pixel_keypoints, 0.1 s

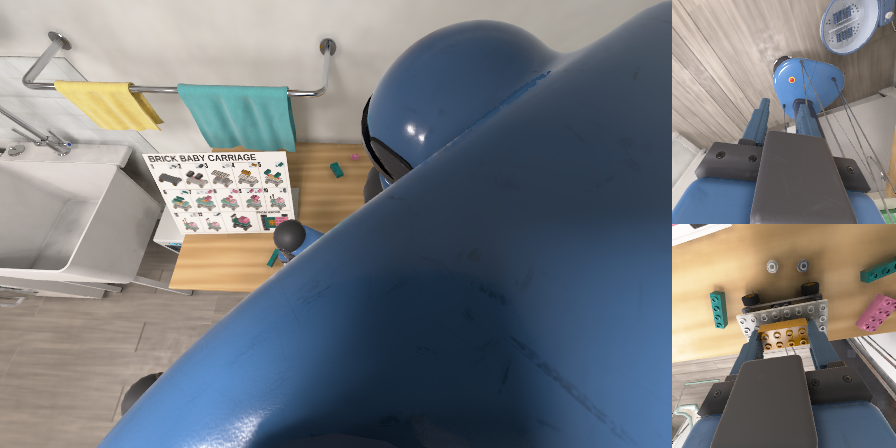R -106 120 760, 0 41 91, 100 2 -1, 63. L -328 398 627, 0 41 91, 60 -73 33, 40. Base. Head -53 66. Camera 825, 0 -41 -91

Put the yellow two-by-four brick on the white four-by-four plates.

R460537503455554503477555503 L348740500 B500500500
